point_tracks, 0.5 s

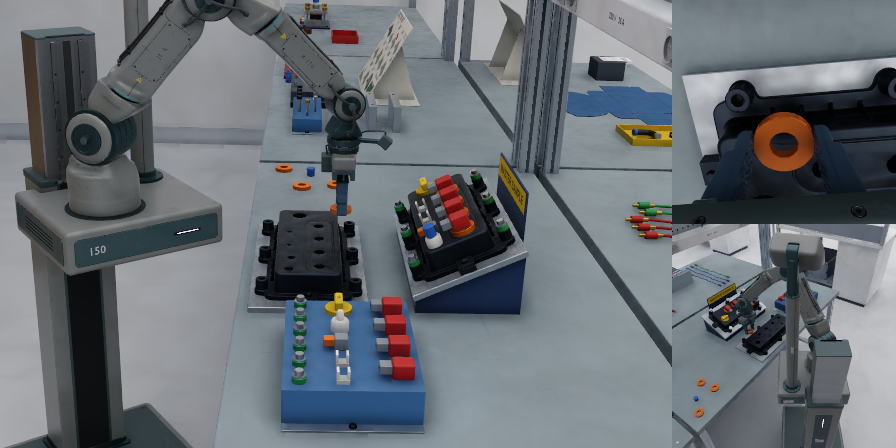R 11 -39 2007, -3 93 36, 3 36 -93, 44. Base. Camera 780, 3 -93 -36
0: (342.4, 150.0, 1.965)
1: (339.8, 199.5, 2.037)
2: (340.8, 209.8, 1.977)
base: (0.000, 0.000, 0.000)

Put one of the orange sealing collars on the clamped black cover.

0: (332.3, 168.1, 1.846)
1: (329.8, 220.4, 1.917)
2: (330.6, 231.3, 1.860)
